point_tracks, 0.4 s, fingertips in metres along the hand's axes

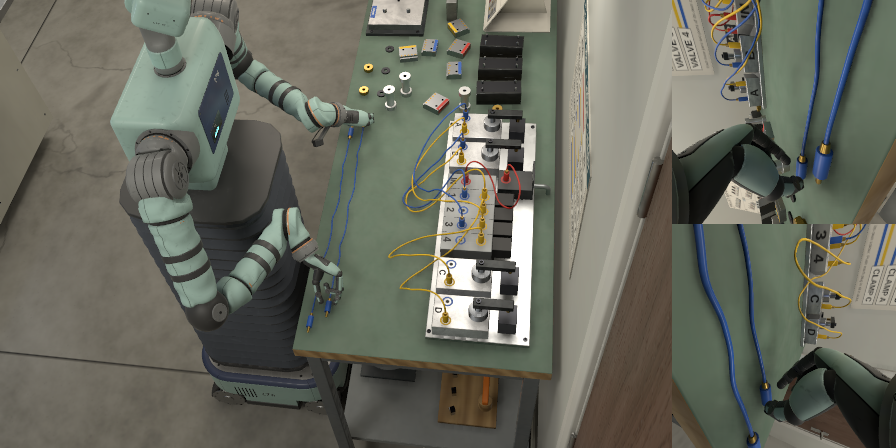R -18 178 1852, -2 98 18, 98 5 -20, 11, tips 13 23 105, 13 56 105, 5 36 62. L 75 -290 2175, 22 -17 96, -98 -8 20, 10, tips 13 -23 105, 13 -56 105, 6 -37 62. Base. Camera 1615, -13 -58 -80
0: (328.0, 248.8, 1.831)
1: (320.8, 298.4, 1.855)
2: (333.5, 299.3, 1.849)
3 thumb: (0.013, 0.023, 0.105)
4 index: (0.013, 0.056, 0.105)
5 middle: (0.005, 0.036, 0.062)
10: (353.9, 119.6, 2.059)
11: (356.8, 117.4, 2.178)
12: (367.7, 117.9, 2.172)
13 thumb: (0.013, -0.023, 0.105)
14 index: (0.013, -0.056, 0.105)
15 middle: (0.006, -0.037, 0.062)
base: (0.000, 0.000, 0.000)

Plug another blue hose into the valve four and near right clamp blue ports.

0: (328.6, 252.2, 1.844)
1: (323.0, 301.5, 1.868)
2: (332.8, 302.2, 1.863)
3 thumb: (0.013, 0.029, 0.105)
4 index: (0.013, 0.052, 0.105)
10: (354.5, 123.6, 2.071)
11: (358.7, 121.4, 2.189)
12: (367.0, 121.8, 2.184)
13 thumb: (0.013, -0.029, 0.105)
14 index: (0.014, -0.051, 0.105)
15 middle: (0.006, -0.036, 0.062)
